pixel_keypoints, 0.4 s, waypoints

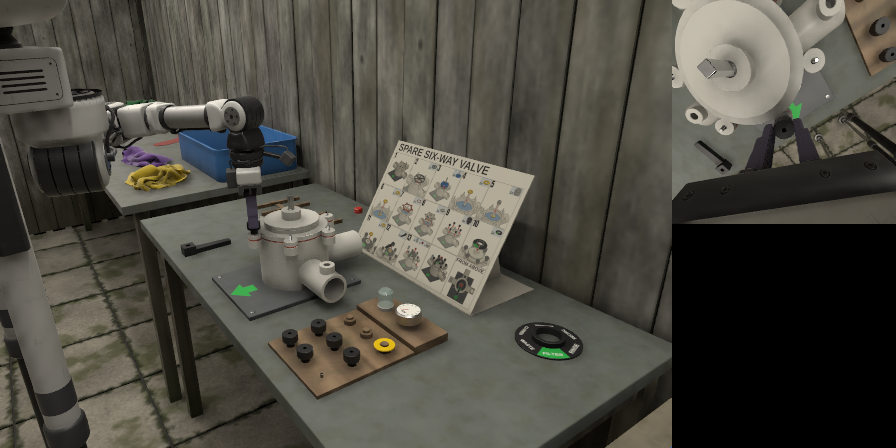R -176 -9 1082, 3 93 36, 17 35 -92, 27. Base. Camera 1310, -3 -93 -37

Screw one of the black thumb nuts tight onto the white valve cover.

R412411500417485506417500493 B500500500
